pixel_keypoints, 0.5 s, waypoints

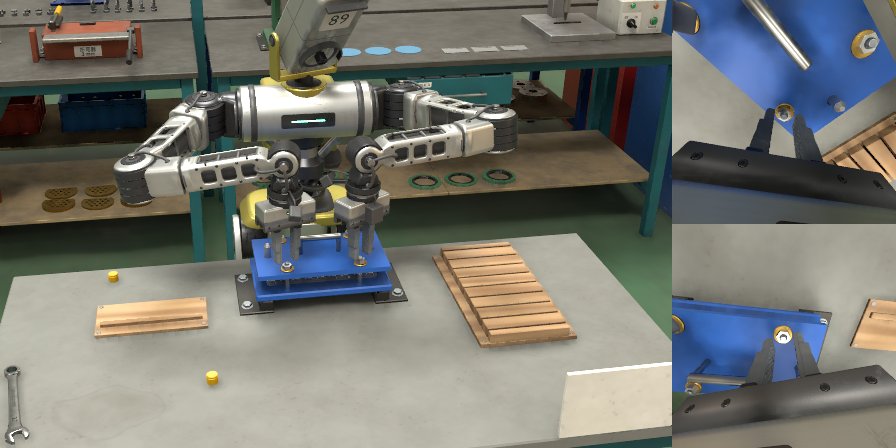R -100 63 1818, -1 89 45, -87 21 -44, 26. L 49 53 1839, -2 90 44, 74 -28 62, 26. Base. Camera 1002, 1 -89 -45

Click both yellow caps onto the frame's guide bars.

R413434495430511495399519494 L518450477514530476504543459 B500500500
